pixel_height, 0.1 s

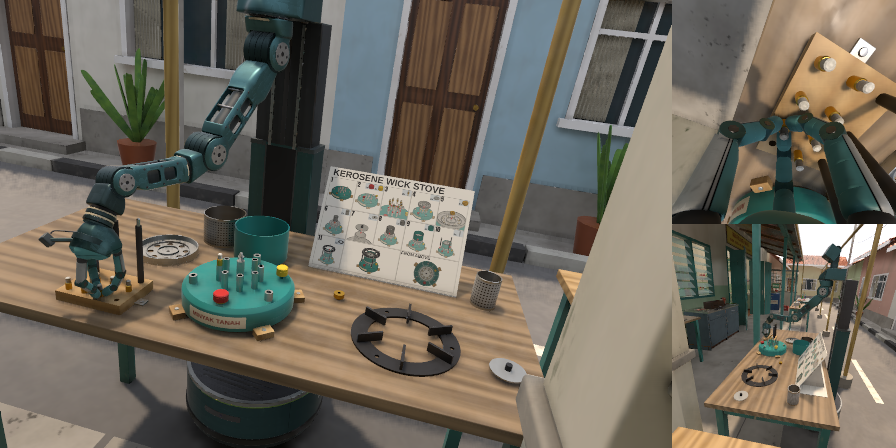R -456 555 869, 0 100 0, 28 0 96, 5, tips 0 -11 151, 10 5 151, -10 5 151. Base. Camera 595, 4 36 93, 99 -12 0

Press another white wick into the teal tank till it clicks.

R099288044500500500551t500538466i455474442m545474443 B500500500
